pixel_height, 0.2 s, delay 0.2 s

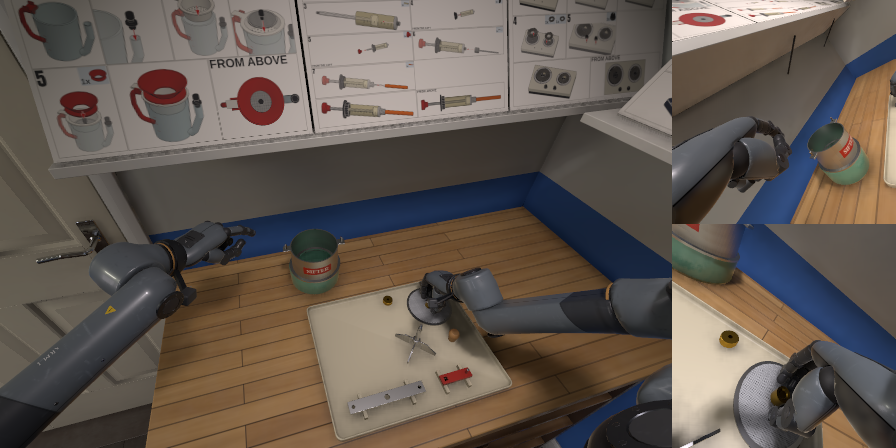R 259 716 500, -1 100 0, -16 0 99, 31, tips 17 23 123, 26 72 125, 6 71 124, -13 40 66. L -220 494 460, 19 90 39, -41 43 -80, 0, tips 35 -77 94, 29 -110 121, 6 -40 65, -13 -37 60. Base. Camera 742, 0 66 75, 100 0 0

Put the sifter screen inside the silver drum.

R430301026500500500490t500505500i500494500m500494500r500499500 L231255248t500500500i500500500m500500500r500500500 B500500500
